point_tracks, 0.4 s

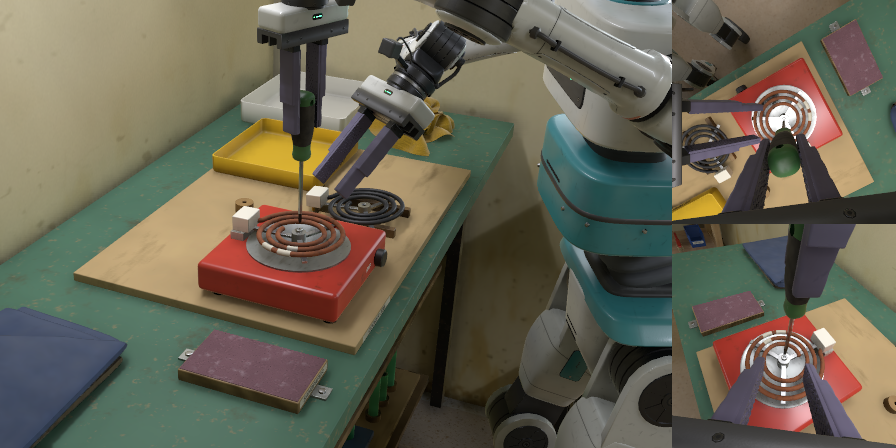R -3 -65 1308, -62 78 -3, -55 -40 73, 50. L -47 -145 1232, -3 89 45, -68 31 -67, 33. Base. Camera 714, 4 -89 -46
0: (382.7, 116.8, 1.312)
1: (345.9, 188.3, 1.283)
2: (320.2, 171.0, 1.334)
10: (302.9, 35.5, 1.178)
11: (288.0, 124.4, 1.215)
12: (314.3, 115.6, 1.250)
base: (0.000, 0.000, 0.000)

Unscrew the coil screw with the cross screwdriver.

0: (382.5, 117.1, 1.313)
1: (345.8, 188.6, 1.283)
2: (320.1, 171.2, 1.334)
10: (303.9, 36.2, 1.178)
11: (294.3, 119.9, 1.233)
12: (308.4, 121.2, 1.231)
